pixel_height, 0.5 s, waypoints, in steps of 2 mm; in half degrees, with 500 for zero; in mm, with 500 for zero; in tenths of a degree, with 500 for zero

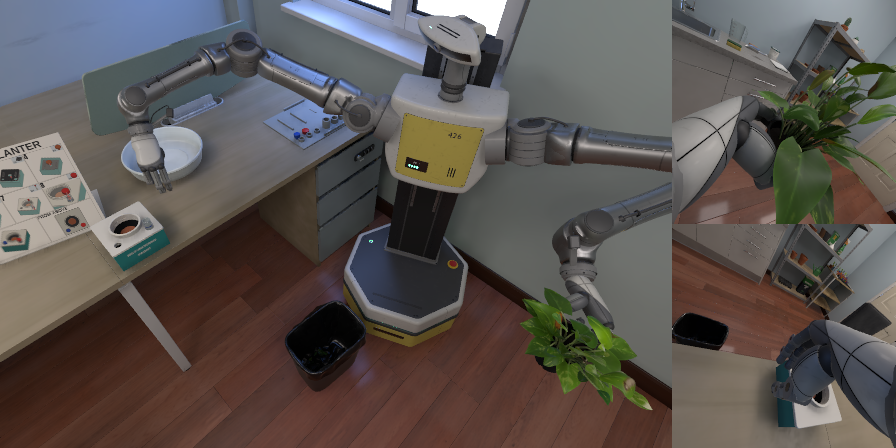R -502 775 841, -1 100 -1, 34 -1 -94, 29, tips 15 28 134, 25 73 135, 7 74 135, -11 43 71. L 442 700 304, -69 43 -58, -65 0 76, 71, tips 12 -8 134, 25 -100 137, 8 -92 135, -11 -47 60. Base. Camera 1681, 1 75 66, 100 -1 0

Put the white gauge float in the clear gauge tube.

R171172457501483499499t500500500i500500500m500500500r500500500 L562346491500500500485t494484499i500500500m500514498r500500500 B500500500
